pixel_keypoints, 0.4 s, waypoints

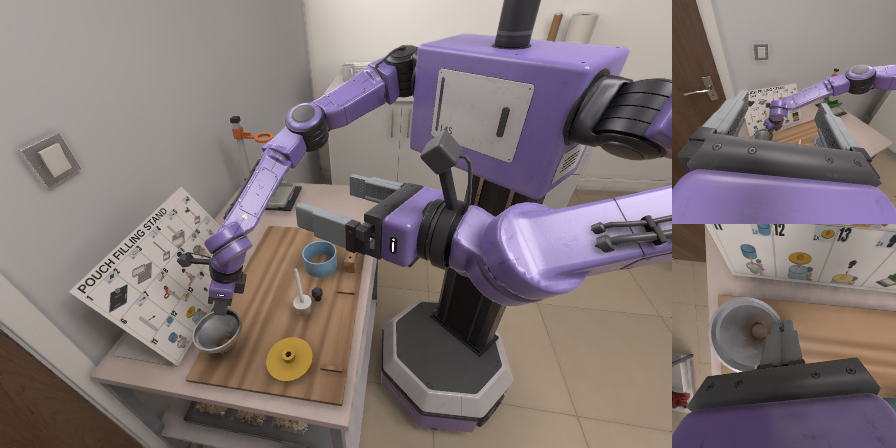R -277 203 771, -28 77 57, -9 -61 79, 4. L -1 -29 396, -79 -28 54, 61 -41 68, 94. Base. Camera 710, -6 -78 -62

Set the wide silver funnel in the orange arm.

R388568489383624494384615487 L589504500
